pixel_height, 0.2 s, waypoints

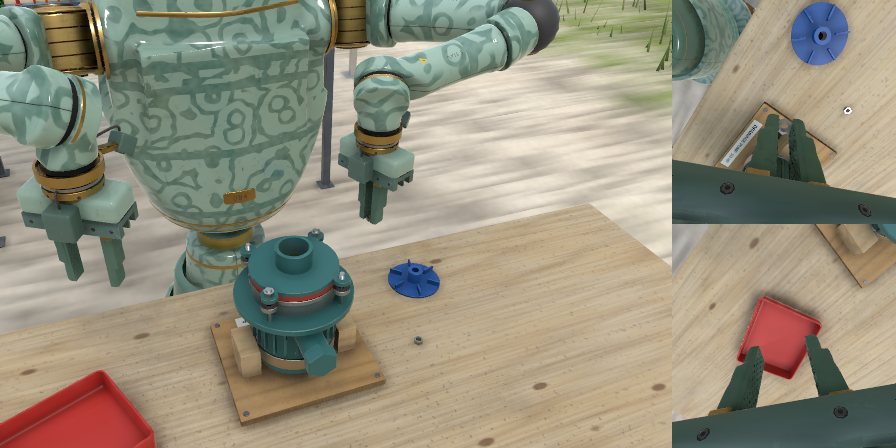R -269 478 555, -1 100 1, 99 1 -15, 42. L 76 547 797, 0 100 -1, 73 -1 -69, 12. Base. Camera 720, 2 58 81, 100 -4 0

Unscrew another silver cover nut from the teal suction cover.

R094271243 L369238116500551499488 B500500500
